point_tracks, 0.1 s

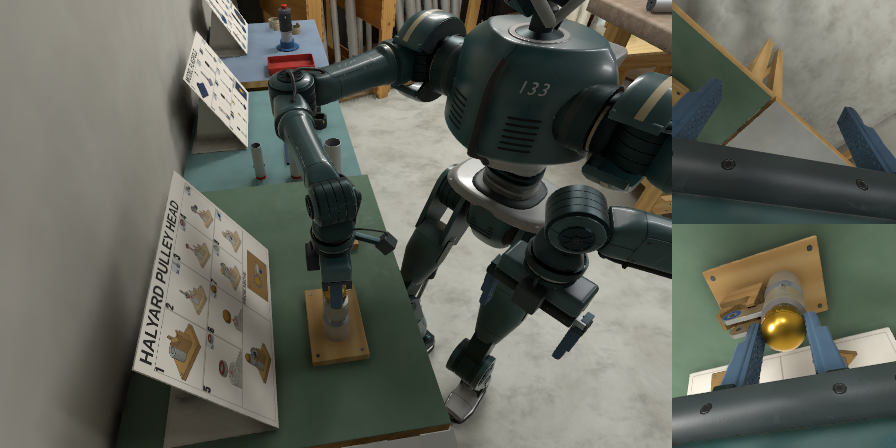R -2 118 738, 2 72 69, 10 69 -72, 39. L 274 144 611, 2 72 70, 66 52 -55, 110. Base. Camera 746, -2 -72 -69
0: (332.3, 243.2, 0.655)
1: (332.4, 276.6, 0.759)
2: (335.6, 303.1, 0.717)
10: (548.3, 268.6, 0.528)
11: (563.0, 351.0, 0.576)
12: (483.2, 293.7, 0.647)
base: (0.000, 0.000, 0.000)

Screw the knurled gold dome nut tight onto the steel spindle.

0: (333.0, 243.8, 0.656)
1: (339.6, 279.6, 0.756)
2: (329.1, 300.5, 0.724)
10: (548.6, 269.0, 0.527)
11: (563.3, 351.4, 0.575)
12: (483.4, 294.0, 0.647)
